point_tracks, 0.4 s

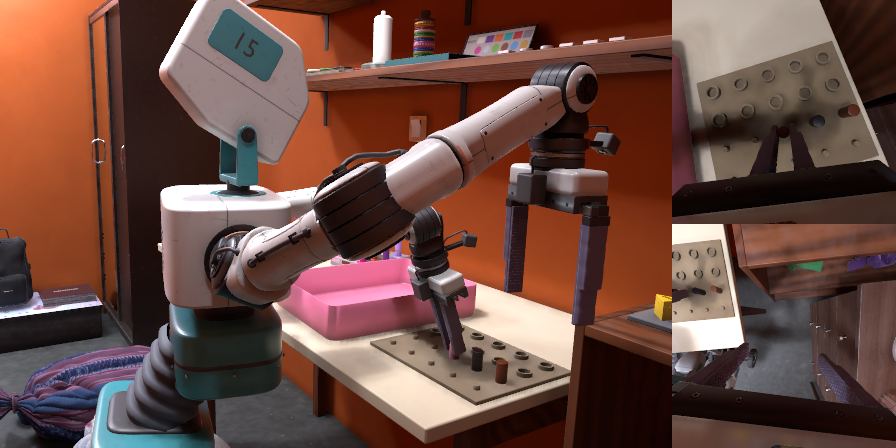R 266 94 748, -2 98 17, 30 17 -94, 128. L 231 236 1150, 30 91 29, 38 16 -91, 20. Base. Camera 463, 2 -98 -17
0: (552.4, 203.1, 0.728)
1: (510.6, 281.2, 0.818)
2: (585.2, 315.1, 0.679)
10: (438.1, 290.0, 1.115)
11: (459.1, 347.5, 1.132)
12: (447.7, 340.4, 1.168)
base: (0.000, 0.000, 0.000)

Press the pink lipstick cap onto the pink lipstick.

0: (552.3, 203.1, 0.728)
1: (510.6, 281.2, 0.818)
2: (585.1, 315.1, 0.679)
10: (433.2, 257.0, 1.133)
11: (450.9, 312.3, 1.160)
12: (444.8, 309.3, 1.178)
